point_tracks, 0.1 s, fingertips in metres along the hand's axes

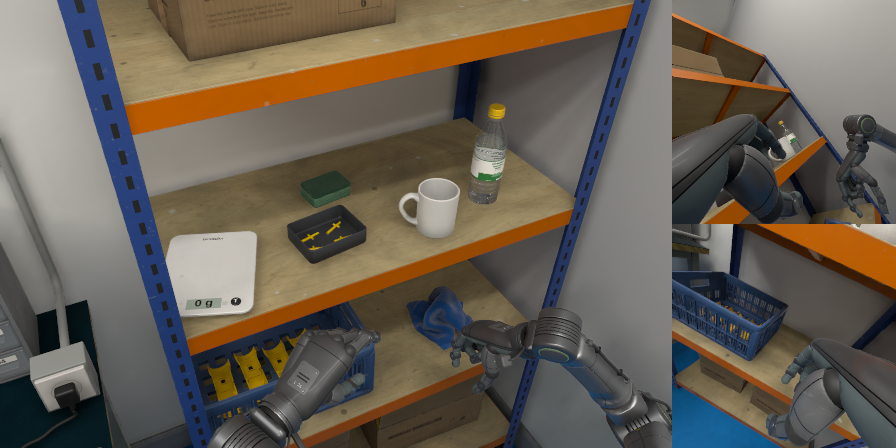R 266 302 1171, -19 81 56, -47 -57 67, 32, tips 18 21 148, 18 90 150, 7 52 89, -12 48 79, -25 47 71. L 47 215 919, 54 5 84, -34 93 16, 35, tips 18 -19 148, 18 -92 149, 7 -52 89, -12 -48 79, -25 -46 71. Camera 1682, -2 -79 -62
0: (486.3, 330.4, 1.104)
1: (474.4, 381.7, 1.154)
2: (458.5, 362.6, 1.189)
3 thumb: (0.018, 0.021, 0.148)
4 index: (0.018, 0.090, 0.150)
5 middle: (0.007, 0.052, 0.089)
6 ring: (-0.012, 0.048, 0.079)
7 little: (-0.025, 0.047, 0.071)
10: (322.4, 370.6, 0.818)
11: (358.3, 373.3, 0.923)
12: (370.4, 342.4, 0.914)
13 thumb: (0.018, -0.019, 0.148)
14 index: (0.018, -0.092, 0.149)
15 middle: (0.007, -0.052, 0.089)
16 ring: (-0.012, -0.048, 0.079)
17 little: (-0.025, -0.046, 0.071)

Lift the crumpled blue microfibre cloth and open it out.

0: (484.7, 339.1, 1.120)
1: (473.0, 389.4, 1.170)
2: (457.3, 370.3, 1.204)
3 thumb: (0.018, 0.022, 0.148)
5 middle: (0.008, 0.052, 0.089)
10: (322.8, 381.3, 0.833)
11: (358.1, 382.9, 0.939)
12: (370.0, 352.6, 0.930)
14 index: (0.018, -0.092, 0.150)
16 ring: (-0.012, -0.049, 0.079)
